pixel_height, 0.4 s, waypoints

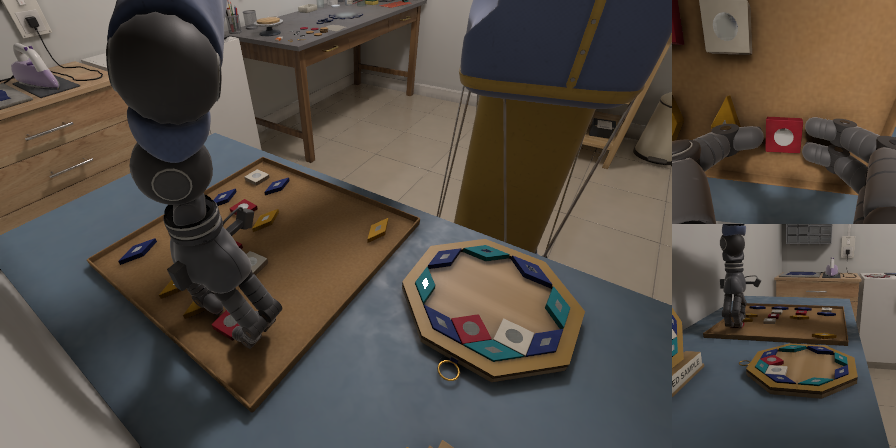R -177 447 321, 0 100 1, 84 1 -54, 43, tips 0 -34 159, 15 32 160, -15 32 160. Camera 461, -3 64 77, 100 5 0

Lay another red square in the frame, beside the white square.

R232319013500500500494t500502500i500495500m500495500
